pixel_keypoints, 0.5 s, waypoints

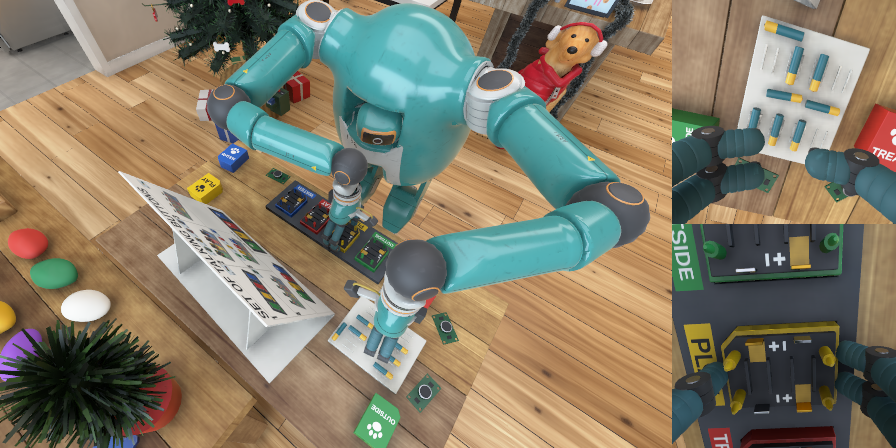R 20 24 817, -2 58 82, -61 64 -47, 71, tips 0 -46 145, 12 42 146, -12 42 146. L 87 190 581, -4 58 82, 41 -73 54, 24, tips 0 21 129, 12 -19 130, -12 -19 130. Base. Camera 711, 4 -58 -82

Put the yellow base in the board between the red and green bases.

R509467495518493498495531493t500495500i500505500m500505500 L560618499550643495544668504t500494500i500505500m500505500 B500500500
